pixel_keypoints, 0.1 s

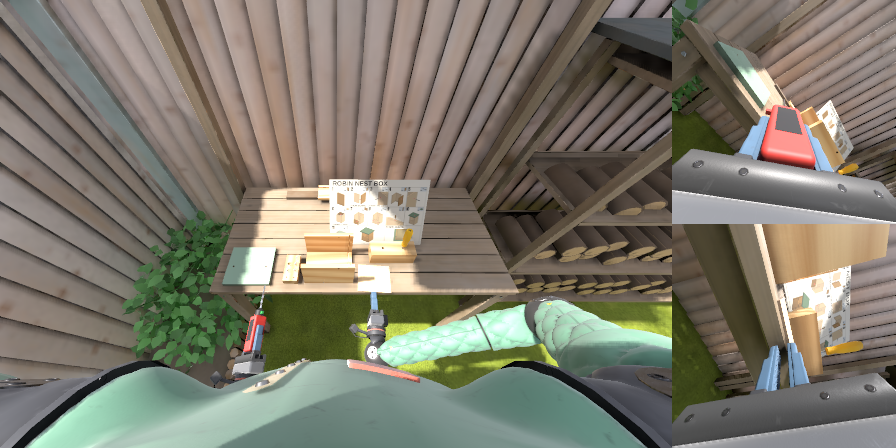R 152 290 903, 5 -76 64, 0 -64 -76, 12. L -267 355 745, -1 -79 61, 71 -43 -56, 42. Base. Head 0 52. Camera 1644, 0 -62 -79

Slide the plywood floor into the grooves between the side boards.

R537645510536600501537597511 L411722500423655504416658496 B500500500
